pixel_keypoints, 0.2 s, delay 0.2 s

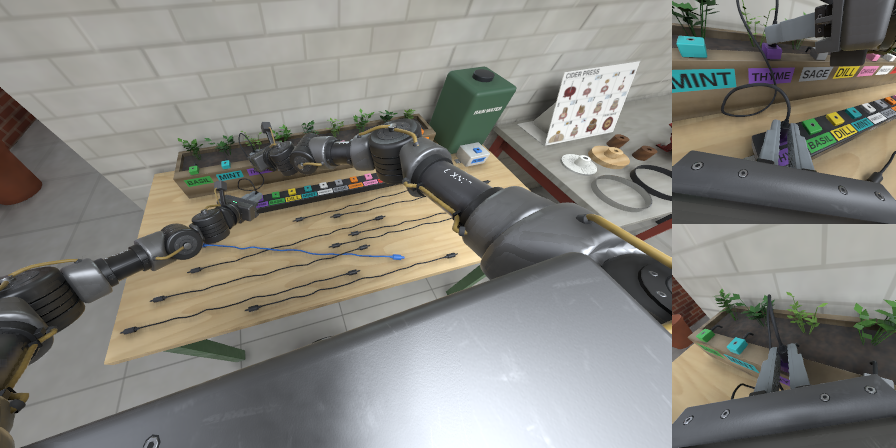R -274 -238 767, -66 -28 69, 69 -60 41, 12. L -273 -96 763, 26 -49 83, 96 24 -16, 12. Base. Camera 633, 0 -56 -83

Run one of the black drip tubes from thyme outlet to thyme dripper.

R436398499417396502422393496 L397480499422457499416455497 B500500500
